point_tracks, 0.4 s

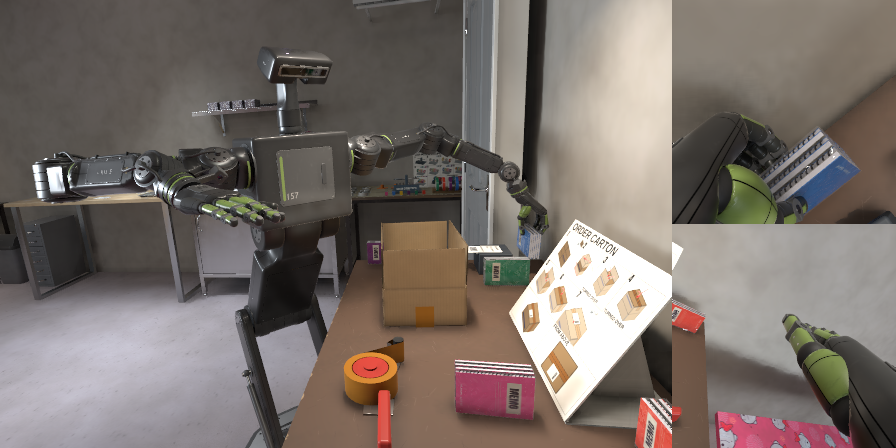R -143 45 629, 43 90 -7, 68 -37 -63, 28, tips 56 104 74, 26 141 100, 4 154 102, -18 145 98, -40 123 85. L 664 30 1377, -10 96 27, -96 -16 22, 30, tips 17 -27 124, 22 -72 125, 4 -71 126, -12 -69 121, -27 -67 110. Base. Camera 528, -7 -97 -23
0: (212.9, 183.0, 0.638)
1: (235.8, 256.3, 0.645)
2: (252.5, 246.2, 0.614)
3: (0.056, 0.104, 0.074)
4: (0.026, 0.141, 0.100)
5: (0.004, 0.154, 0.102)
6: (-0.018, 0.145, 0.098)
7: (-0.040, 0.123, 0.085)
10: (536.6, 197.6, 1.344)
11: (520.7, 230.5, 1.383)
12: (536.2, 232.9, 1.371)
13: (0.017, -0.027, 0.124)
14: (0.022, -0.072, 0.125)
15: (0.004, -0.071, 0.126)
16: (-0.012, -0.069, 0.121)
17: (-0.027, -0.067, 0.110)
base: (0.000, 0.000, 0.000)

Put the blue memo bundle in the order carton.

0: (212.7, 183.2, 0.637)
1: (235.7, 256.5, 0.645)
2: (252.4, 246.3, 0.614)
4: (0.027, 0.144, 0.096)
5: (0.005, 0.153, 0.103)
6: (-0.018, 0.144, 0.098)
10: (538.1, 170.0, 1.323)
11: (524.2, 204.5, 1.359)
12: (535.3, 206.0, 1.351)
13: (0.019, -0.067, 0.105)
14: (0.021, -0.047, 0.118)
15: (0.005, -0.056, 0.120)
16: (-0.012, -0.063, 0.120)
